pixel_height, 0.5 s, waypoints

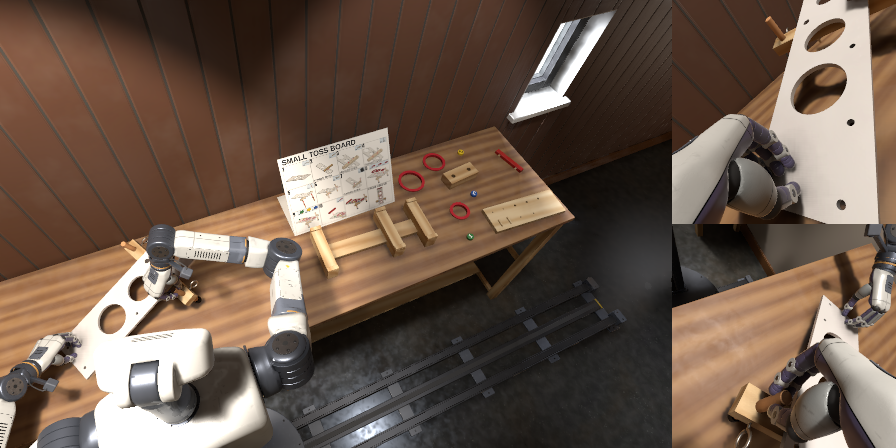R -408 1206 532, 20 95 24, -62 31 -72, 8, tips 15 34 124, 25 56 126, 6 58 125, -10 43 56, -22 42 51. L -705 1329 386, 17 95 25, -6 26 -96, 14, tips 15 -32 124, 21 -62 125, 4 -61 125, -12 -62 121, -27 -64 109. Base. Camera 1362, 5 84 55, 100 -6 0

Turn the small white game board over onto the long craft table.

R179294155500509500492t500509498i498494498m500497498r499501500l501499501 L078347029500510500505t498506501i500500500m500500500r500500500l500500500 B500500500
